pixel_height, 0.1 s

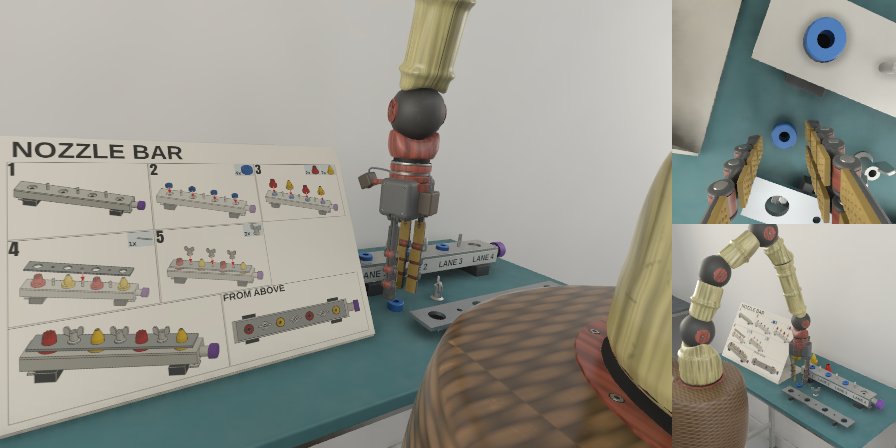R 119 241 557, 0 100 0, 62 0 78, 42. Base. Camera 289, 1 25 97, 100 -6 0

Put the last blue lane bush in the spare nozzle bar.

R396291031500500500500 B500500500
